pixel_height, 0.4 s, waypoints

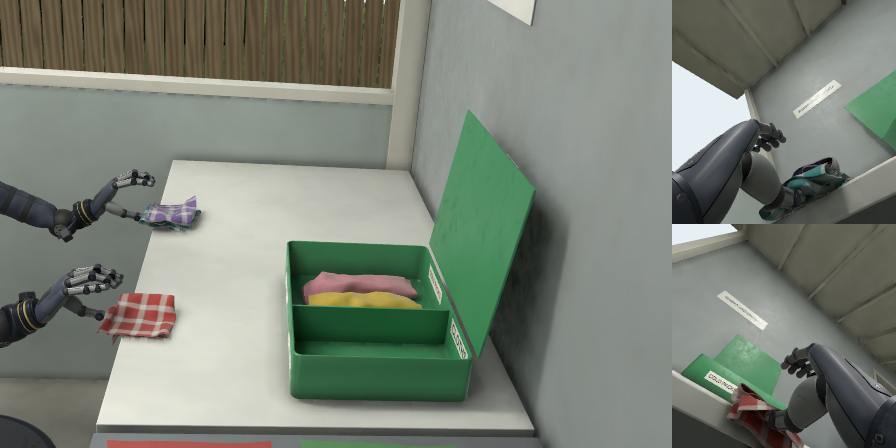R -368 780 1396, 98 18 9, 18 -98 2, 64, tips 15 7 124, 21 86 126, 4 86 125, -13 87 121, -27 89 109. L -404 775 1881, 99 13 9, -13 99 -1, 75, tips 15 -2 124, 21 -92 125, 4 -92 125, -13 -93 121, -28 -93 107. Base. Camera 832, 3 39 92, 100 -8 0

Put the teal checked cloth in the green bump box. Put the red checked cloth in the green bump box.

R127294056499499516499t500500500i500500500m500500500l500501500 L156197061499500505501t500500500i500500500m500500500r500500500l500500501
